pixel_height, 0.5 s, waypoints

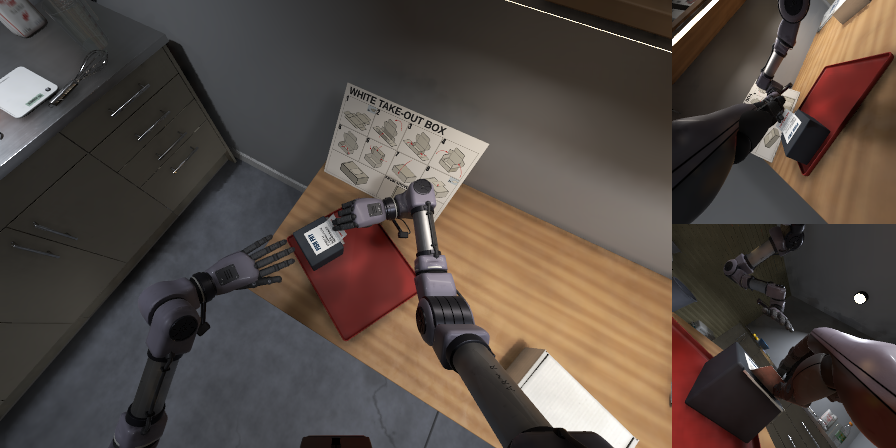R 8 703 270, -78 62 2, -59 -73 -35, 3, tips 15 38 125, 22 60 126, 5 53 125, -11 40 66, -27 37 59. L -198 664 139, 14 89 43, -91 29 -30, 29, tips 56 -104 74, 30 -143 97, 5 -153 102, -20 -144 97, -44 -122 85. Base. Head 0 69. Camera 808, 0 93 36, 100 0 0

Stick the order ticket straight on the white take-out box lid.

R340211198500500500497t504526487i499485495m500488493r500500496l500500497 L258267144500500500499t500500500i500500500m500501500r500500501l500500500 B500500500 E501500
